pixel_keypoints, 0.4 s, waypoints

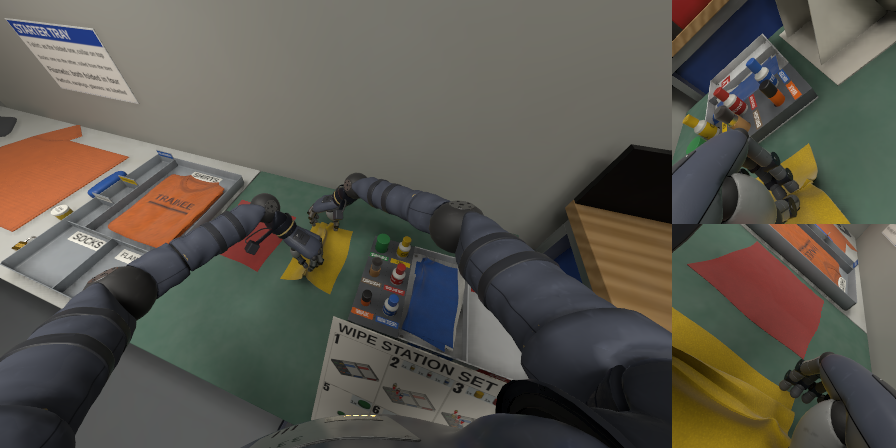R -40 4 843, 2 65 76, -93 -26 25, 65, tips 15 7 125, 21 87 126, 4 87 125, -13 87 121, -27 90 109. L -80 124 711, 2 65 76, -94 -26 24, 0, tips 16 -37 123, 21 -52 125, 4 -52 125, -12 -47 121, -27 -49 109. Base. Head -8 50. Camera 687, 0 -64 -77

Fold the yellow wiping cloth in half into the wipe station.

R485469518497509518478500515t500500500i500500500m500500500r500500500l500500500 L467525501470561499474563502t501491497i499507497m500502498r500500500l500500500 B500500500 E501500
